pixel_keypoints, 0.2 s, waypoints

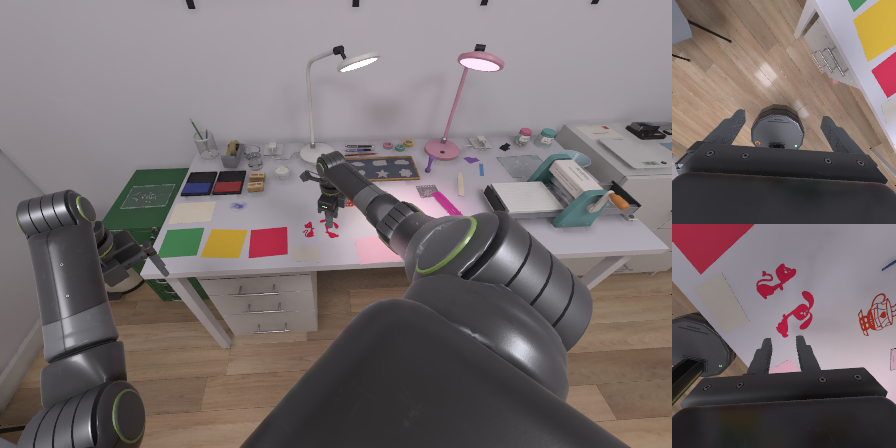R -12 -15 922, 0 67 74, 35 -69 63, 34. L -402 130 568, 0 68 74, 66 -55 51, 110. Camera 1499, 0 -67 -74

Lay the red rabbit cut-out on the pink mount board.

R495455512 L261542500329565500263631500
